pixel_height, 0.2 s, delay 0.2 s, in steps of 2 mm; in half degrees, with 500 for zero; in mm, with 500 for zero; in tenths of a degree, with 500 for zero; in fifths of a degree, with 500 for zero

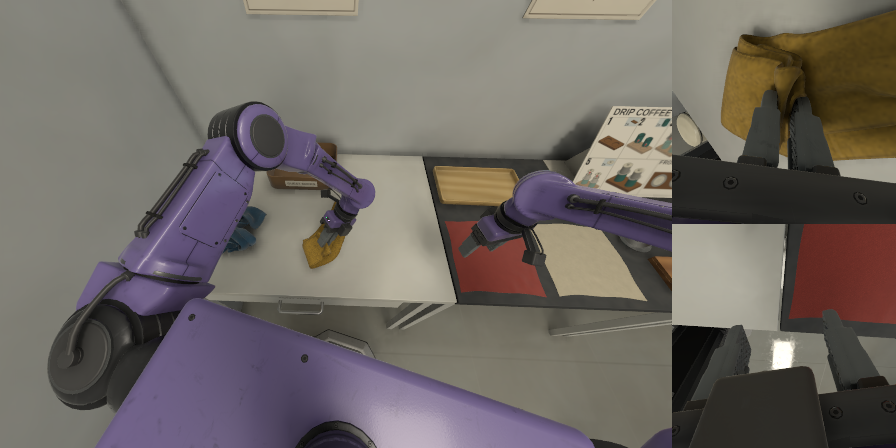R 360 513 250, 0 100 0, 97 0 23, 64. L -37 649 338, -47 84 -28, 72 55 43, 14. Base. Head 17 58. Camera 1473, 0 85 53, 100 0 0

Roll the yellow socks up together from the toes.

R477246480500500500500 L324240415489501519512 E499500
